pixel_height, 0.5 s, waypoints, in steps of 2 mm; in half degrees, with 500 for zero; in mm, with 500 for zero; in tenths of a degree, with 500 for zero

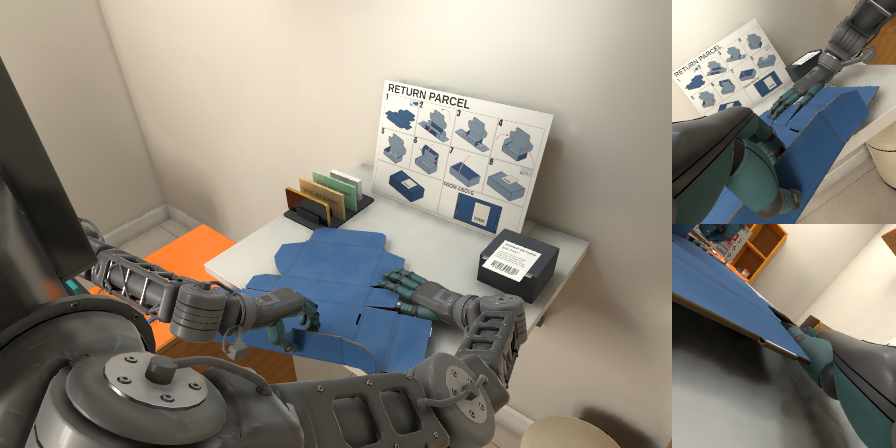R 110 745 686, -25 88 40, -64 -46 61, 31, tips 58 103 74, 27 144 96, 4 153 101, -17 145 98. L -111 663 580, 25 96 13, -72 28 -64, 32, tips 16 -22 124, 20 -69 125, 5 -68 125, -12 -68 121. Base. Camera 1525, -4 58 81, 100 8 0

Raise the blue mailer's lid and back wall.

R415317390499500501484t488507495i502495506m501500500r500500500 L307335426505492500520t499510500i500490500m499488500r499488500
